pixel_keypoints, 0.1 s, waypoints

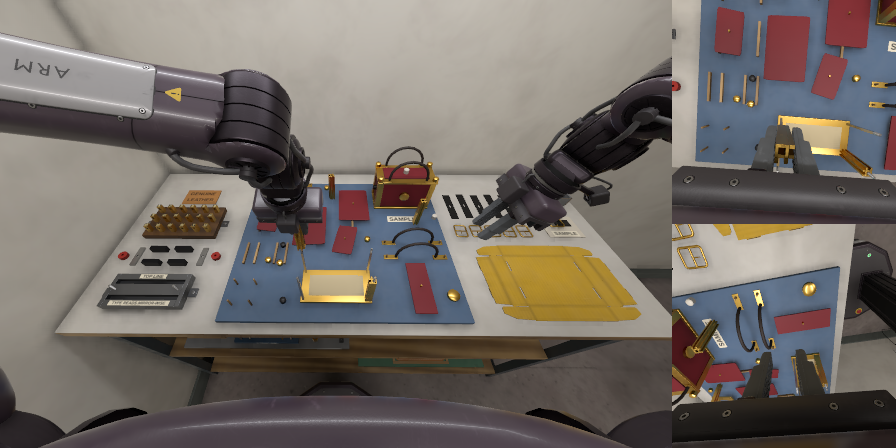R 302 6 479, -34 58 74, -9 76 -64, 26. L -78 9 488, 0 42 91, 100 1 -1, 17. Base. Head 0 50. Camera 588, 0 -64 -77

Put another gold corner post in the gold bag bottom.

R703442501642491501649517502 L452464511466507509457507509 B500500500
